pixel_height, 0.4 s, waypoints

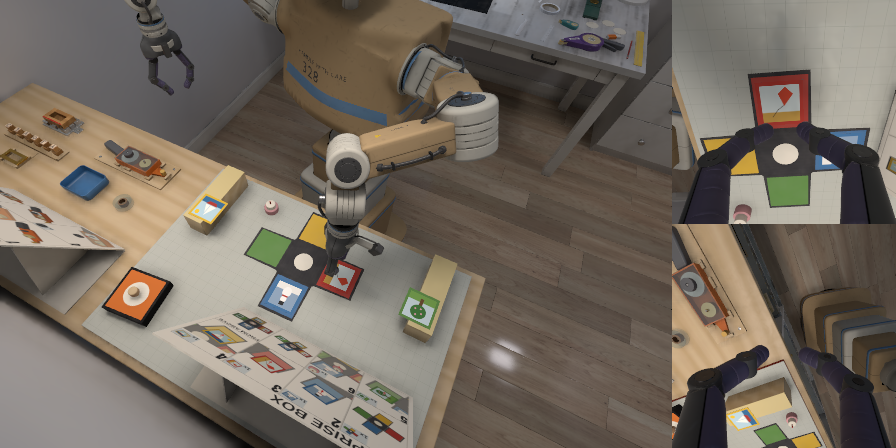R -407 612 823, 0 100 0, 79 0 61, 29, tips 0 -23 146, 0 22 147. L 22 729 368, -1 100 0, -44 -1 -90, 22, tips 0 21 145, 0 -18 146. Base. Camera 831, 2 84 54, 100 -2 0

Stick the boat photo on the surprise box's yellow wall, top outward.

R177086219500500500500t500500500i500500499 L306244115517451518506t500502500i500496501 B500500500
